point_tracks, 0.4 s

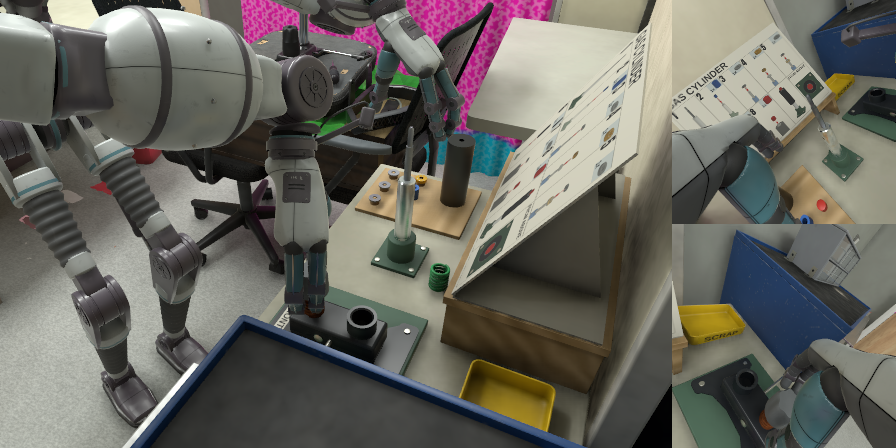R -34 75 745, 2 77 64, -2 64 -77, 63, tips 22 16 153, 30 100 154, 6 100 154. L 124 -185 928, 1 78 62, -74 -41 53, 119, tips 21 13 152, 30 -130 154, 6 -130 154. Base. Camera 637, -1 -78 -62
0: (305.5, 208.9, 0.668)
1: (312.2, 256.8, 0.777)
2: (308.6, 300.1, 0.713)
3: (0.022, 0.016, 0.153)
4: (0.030, 0.100, 0.154)
5: (0.006, 0.100, 0.154)
10: (412.7, 46.4, 0.853)
11: (375.5, 103.4, 0.965)
12: (441.3, 128.3, 0.891)
13: (0.021, 0.013, 0.152)
14: (0.030, -0.130, 0.154)
15: (0.006, -0.130, 0.154)
base: (0.000, 0.000, 0.000)

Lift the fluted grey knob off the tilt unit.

0: (306.7, 207.5, 0.670)
1: (334.9, 264.3, 0.765)
2: (285.1, 290.2, 0.726)
3: (0.022, 0.017, 0.153)
10: (412.7, 46.2, 0.853)
11: (375.5, 103.4, 0.965)
12: (441.3, 128.2, 0.891)
